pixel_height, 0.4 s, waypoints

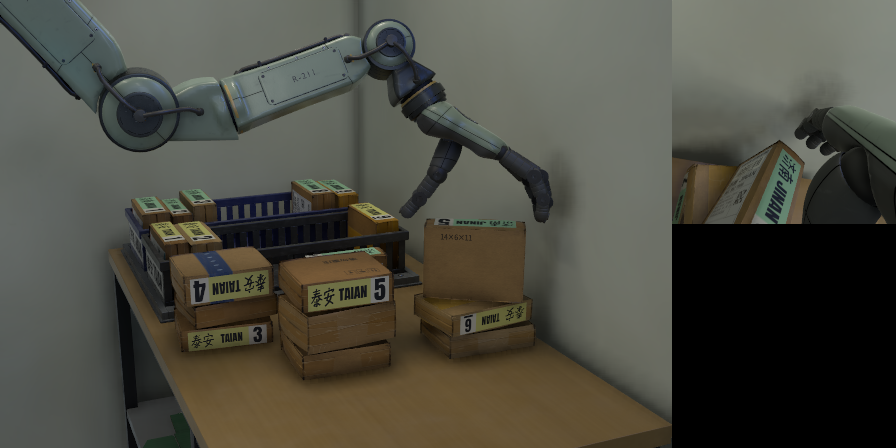R 188 339 1215, -2 99 -17, 99 -1 -17, 115, tips 19 -35 134, 27 147 134, 5 147 135, -16 148 130. Base. Camera 521, 0 27 96, 100 1 0

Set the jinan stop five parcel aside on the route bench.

R472232160500498500500t500500499i500499500m500501499r499500500 B500500500
